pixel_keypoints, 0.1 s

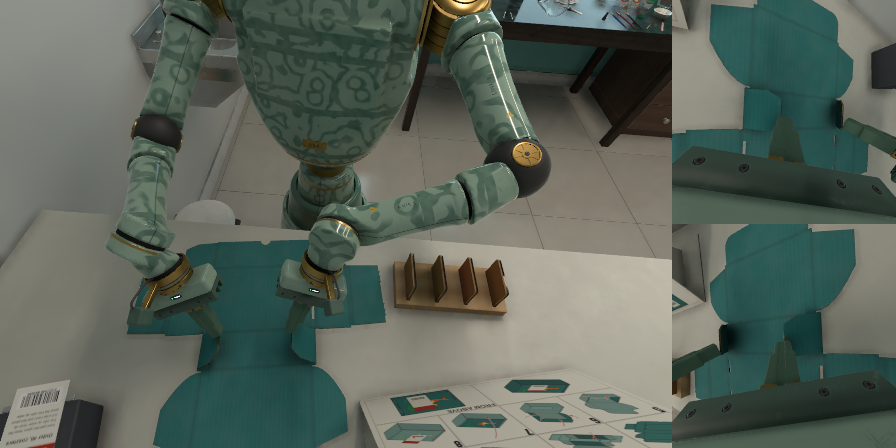R -219 189 609, 34 80 50, -94 34 11, 0. L -80 183 617, -40 81 43, -91 -31 -26, 0. Base. Camera 682, 5 -58 -82

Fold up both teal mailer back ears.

R330531491371607493361612492 L487522495462601499472603498 B500500500
